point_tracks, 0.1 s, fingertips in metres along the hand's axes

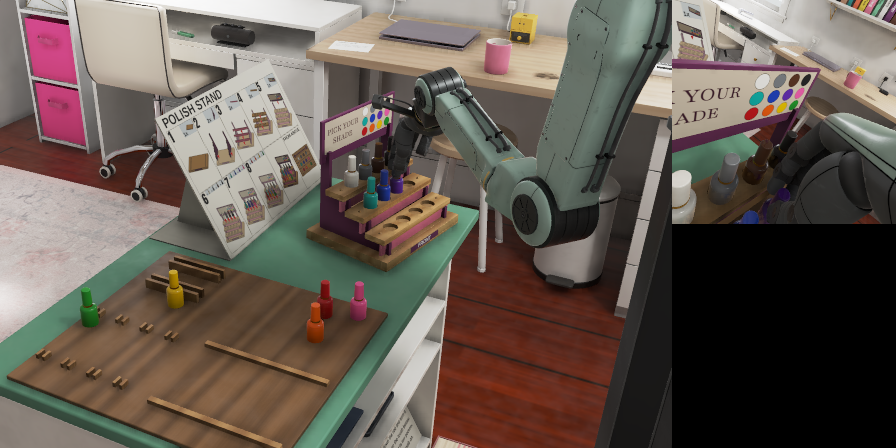R 124 -115 1583, -24 80 55, 16 -53 83, 6, tips 19 43 149, 31 67 150, 8 68 150, -13 51 67. Base. Camera 803, 2 -88 -48
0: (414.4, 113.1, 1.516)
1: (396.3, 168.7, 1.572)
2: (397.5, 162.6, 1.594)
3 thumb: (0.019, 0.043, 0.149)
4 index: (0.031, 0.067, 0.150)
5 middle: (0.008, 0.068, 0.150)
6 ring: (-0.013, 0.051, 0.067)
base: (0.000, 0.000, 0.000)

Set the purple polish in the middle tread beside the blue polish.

0: (414.4, 113.7, 1.517)
1: (396.4, 168.4, 1.575)
2: (397.3, 163.8, 1.592)
3 thumb: (0.019, 0.051, 0.146)
4 index: (0.030, 0.063, 0.148)
5 middle: (0.008, 0.061, 0.147)
6 ring: (-0.013, 0.051, 0.068)
